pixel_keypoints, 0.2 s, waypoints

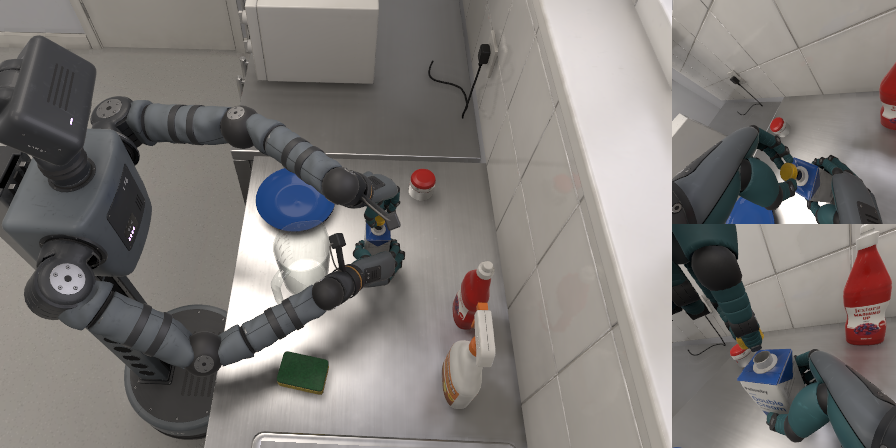R 91 47 1167, 2 -38 93, 100 0 -2, 49, tips 16 16 124, 21 79 125, 4 79 125, -12 80 122, -27 83 110. L 90 -14 1067, 0 54 84, -68 62 -40, 20, tips 15 -28 124, 24 -62 125, 6 -63 126, -10 -43 56, -22 -42 51. Camera 1059, -1 -54 -84

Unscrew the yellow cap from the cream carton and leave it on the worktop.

R542567503527531503551531503t500540487i499479495m500488497r500494499l500500500 L546434501538492504546481498t501489497i499506499m500506498r500500500l500500500
